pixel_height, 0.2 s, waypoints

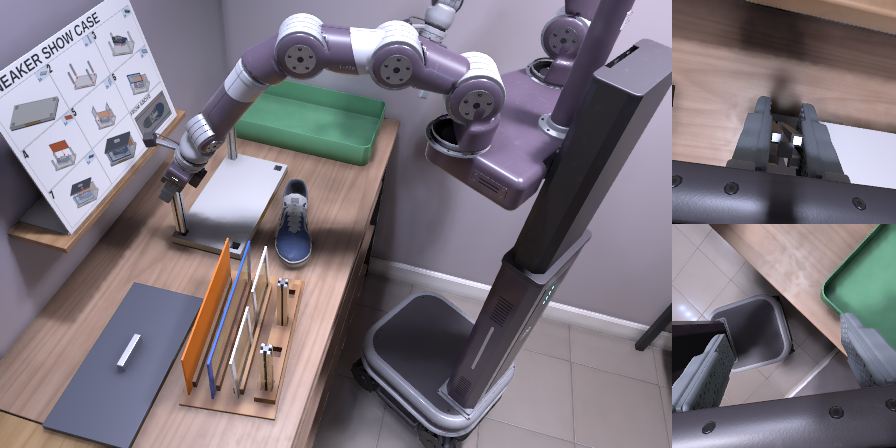R 241 713 1211, -30 90 -31, -61 7 79, 94. L -323 835 892, -49 86 13, 26 0 97, 24. Base. Camera 993, 5 71 70, 100 -7 0

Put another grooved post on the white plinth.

R408084280500500500500 L169193150500500500476 B500500500
